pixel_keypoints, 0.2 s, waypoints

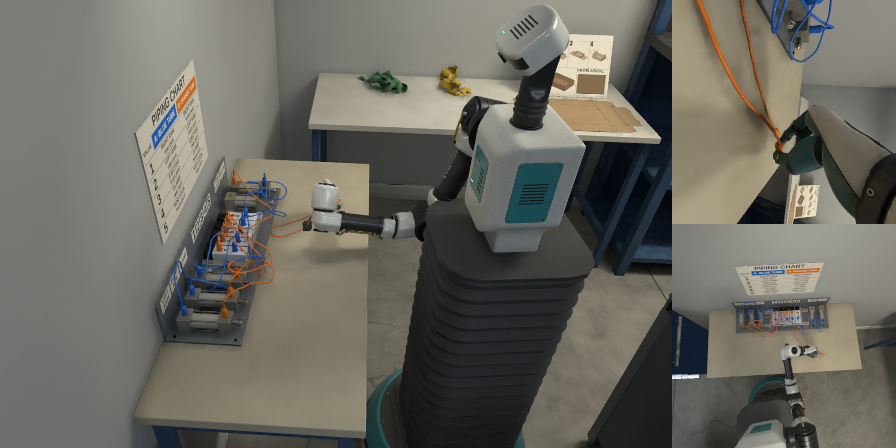R -2 -62 1645, 53 26 80, -65 -47 59, 2, tips 16 35 124, 16 59 126, 7 45 63, -10 42 56, -22 41 51. Base. Camera 1864, 2 -79 -61

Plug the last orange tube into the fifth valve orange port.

R476434489495462491493459487t501510497i501490497m500500500r500501500l500500500 B500500500
